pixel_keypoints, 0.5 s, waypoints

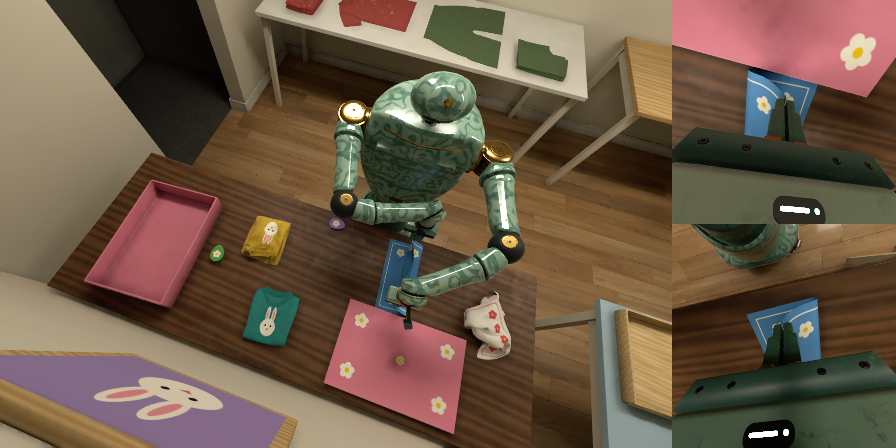R 306 51 1131, -4 43 90, 95 29 -9, 2. L 218 283 1021, -4 42 91, -95 -29 9, 2. Base. Camera 1124, 5 -42 -90

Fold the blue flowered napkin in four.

R587500500572517500581520500 L570608500556615500565619500 B501494501
